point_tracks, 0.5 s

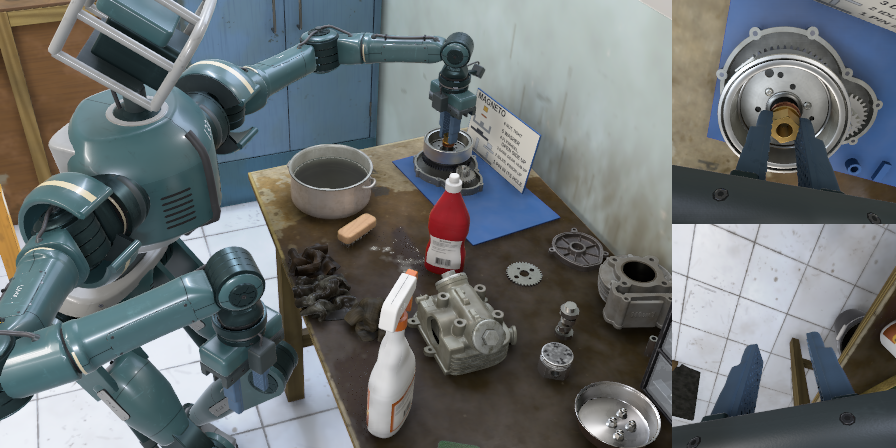R -120 231 1046, 1 79 61, 61 -49 63, 40. L 257 -203 1735, 0 79 61, 50 53 -68, 21. Base. Camera 1001, 0 -79 -61
0: (240.0, 329.2, 0.973)
1: (232.5, 404.9, 1.027)
2: (261.9, 377.7, 1.064)
10: (452.7, 86.8, 1.662)
11: (453.0, 138.1, 1.721)
12: (442.2, 130.1, 1.749)
base: (0.000, 0.000, 0.000)

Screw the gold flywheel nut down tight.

0: (240.3, 329.1, 0.973)
1: (232.6, 404.7, 1.027)
2: (262.1, 377.6, 1.065)
10: (452.9, 86.3, 1.664)
11: (451.4, 140.0, 1.715)
12: (444.7, 127.6, 1.759)
